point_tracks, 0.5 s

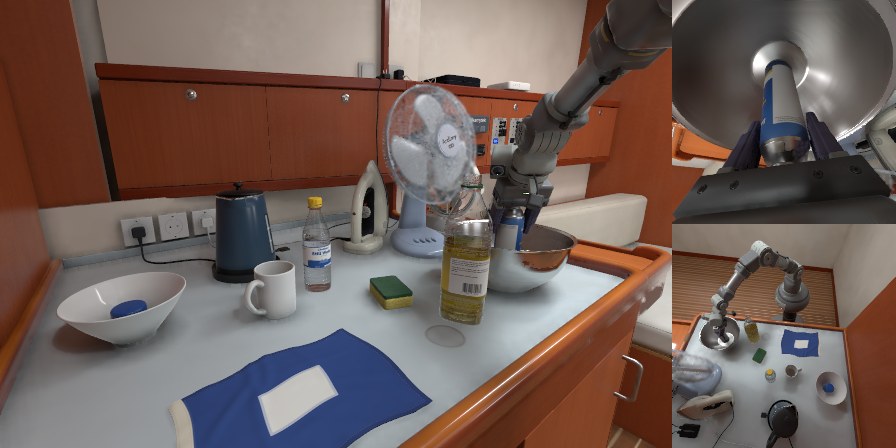R 398 5 729, 7 77 64, -99 -1 12, 60. Camera 331, -2 -97 -25
0: (523.9, 180.6, 0.652)
1: (526.6, 225.2, 0.724)
2: (489.6, 224.9, 0.734)

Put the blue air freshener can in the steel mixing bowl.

0: (523.9, 180.4, 0.652)
1: (533.1, 225.1, 0.722)
2: (483.2, 224.7, 0.735)
